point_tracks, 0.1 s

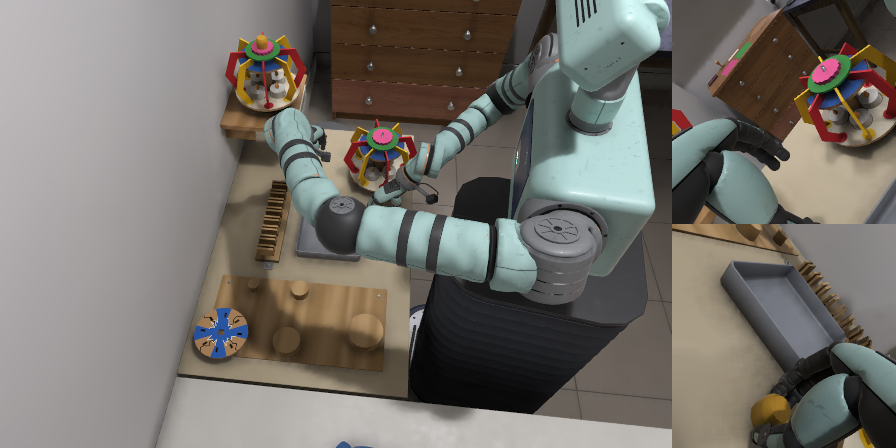R 125 -28 1330, 1 59 81, -99 9 -5, 23, tips 13 20 105, 18 57 105, 4 54 106. L -47 -156 1184, 4 56 83, -30 80 -53, 61, tips 13 -3 105, 18 -76 105, 3 -76 105. Base. Camera 1082, 0 -58 -81
0: (386.2, 182.4, 1.233)
1: (391.0, 211.6, 1.331)
2: (374.5, 213.0, 1.329)
3: (0.013, 0.020, 0.105)
4: (0.018, 0.057, 0.105)
5: (0.004, 0.054, 0.106)
10: (311.1, 118.3, 1.085)
11: (309.3, 168.9, 1.163)
12: (320.3, 143.7, 1.206)
13: (0.013, -0.003, 0.105)
14: (0.018, -0.076, 0.105)
15: (0.003, -0.076, 0.105)
base: (0.000, 0.000, 0.000)

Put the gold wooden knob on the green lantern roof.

0: (386.1, 176.9, 1.217)
1: (387.8, 206.8, 1.316)
2: (377.6, 208.3, 1.313)
3: (0.013, 0.028, 0.103)
4: (0.018, 0.053, 0.104)
5: (0.004, 0.054, 0.105)
10: (311.0, 118.3, 1.085)
11: (309.2, 169.0, 1.163)
12: (320.3, 143.6, 1.206)
13: (0.013, -0.002, 0.105)
